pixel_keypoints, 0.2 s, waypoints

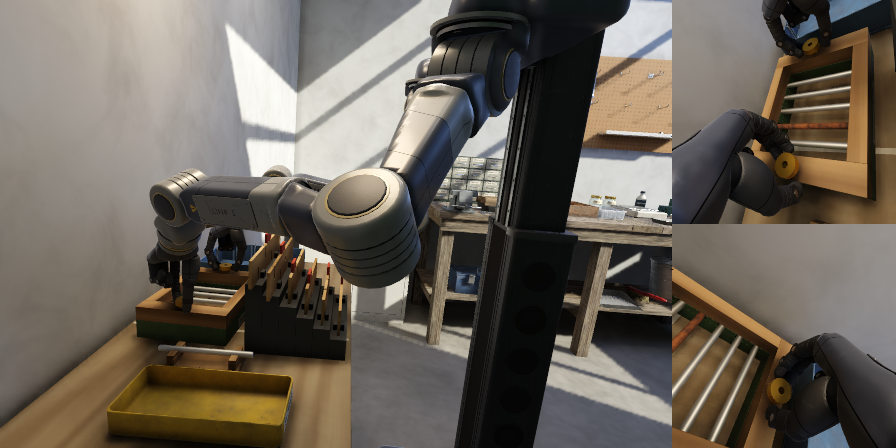R -260 98 861, -7 98 20, -99 -10 14, 32, tips 15 23 124, 24 70 125, 6 70 125, -10 40 66, -21 39 60. L -277 140 662, -6 98 20, 52 21 -83, 33, tips 15 -23 124, 24 -71 126, 6 -71 126, -10 -40 66, -22 -40 59. Base. Camera 369, 7 -98 -21

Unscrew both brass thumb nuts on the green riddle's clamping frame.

R391486498398564488382557510t500500500i500500500m500500500r500500500l500500500 L346516500344620499351603502t500501500i500500500m500500500r500500500l501500501 B500500500
